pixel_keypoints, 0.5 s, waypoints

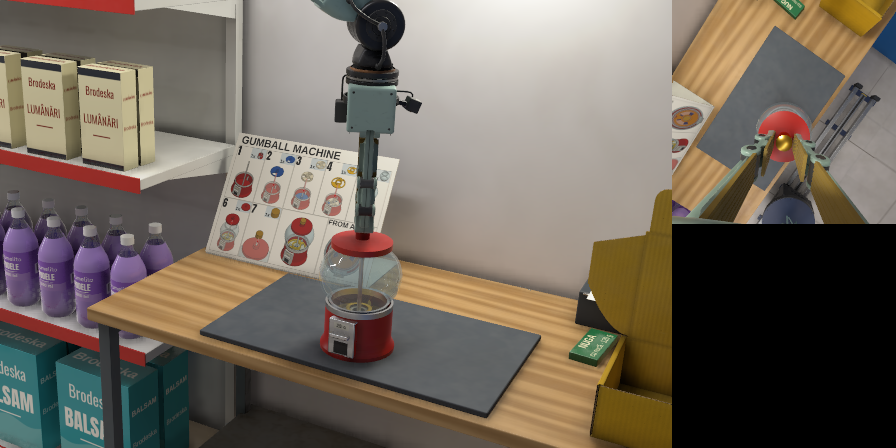R 51 -16 1597, -4 94 33, -2 33 -94, 36. Camera 789, 4 -94 -33

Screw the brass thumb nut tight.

R531387500527482489527488510
